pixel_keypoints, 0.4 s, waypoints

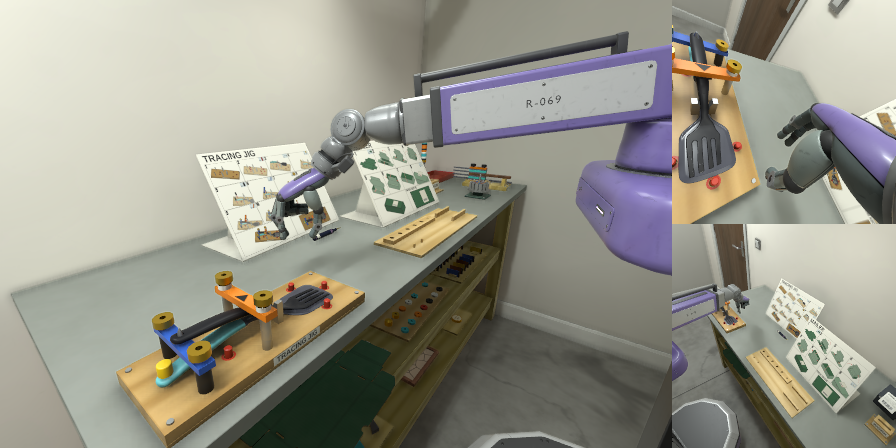R -80 16 668, 0 95 31, -100 1 -2, 43, tips 15 16 122, 24 76 123, 6 74 123, -9 32 78, -18 32 70. Base. Camera 358, -1 -95 -32

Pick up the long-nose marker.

R470413664483488650461487662t500501500i500495500m500498499r500499500l500501500 B500500500
